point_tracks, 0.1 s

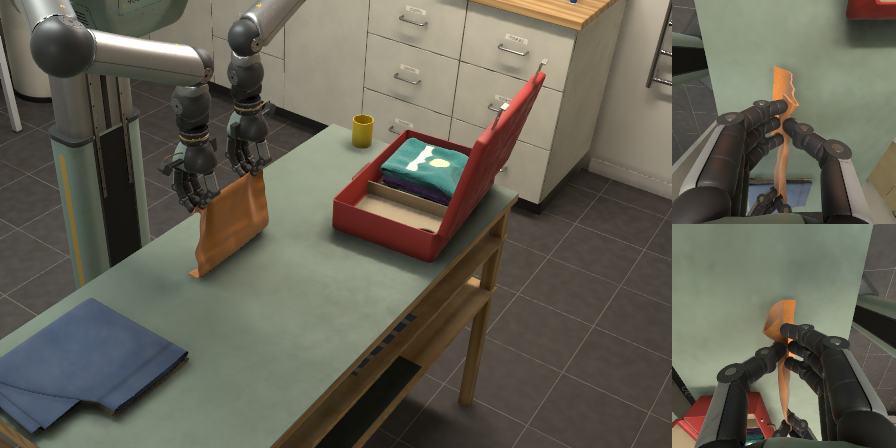R -288 -47 1774, -2 83 55, -83 -32 46, 1, tips 0 -6 143, 23 5 145, 0 12 147, -23 6 145. L -191 -124 1889, -1 83 56, 83 32 -46, 1, tips 0 8 143, 23 -5 144, 0 -11 146, -23 -6 145. Base. Camera 1190, 5 -82 -58
0: (194.6, 150.8, 1.707)
1: (202.5, 202.4, 1.769)
2: (195.0, 199.3, 1.778)
3: (0.000, -0.006, 0.143)
4: (0.023, 0.005, 0.145)
5: (0.000, 0.012, 0.147)
6: (-0.023, 0.006, 0.145)
10: (247.5, 120.2, 1.822)
11: (253.9, 169.4, 1.884)
12: (246.6, 166.7, 1.894)
13: (0.000, 0.008, 0.143)
14: (0.023, -0.005, 0.144)
15: (0.000, -0.011, 0.146)
16: (-0.023, -0.006, 0.145)
base: (0.000, 0.000, 0.000)

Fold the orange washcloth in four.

0: (201.9, 159.2, 1.707)
1: (209.0, 210.2, 1.769)
2: (201.6, 207.0, 1.778)
3: (0.000, -0.002, 0.141)
5: (0.000, 0.006, 0.144)
6: (-0.023, 0.005, 0.145)
10: (254.2, 127.9, 1.821)
11: (259.8, 176.9, 1.883)
12: (252.9, 174.3, 1.893)
13: (0.000, 0.003, 0.141)
15: (0.000, -0.005, 0.144)
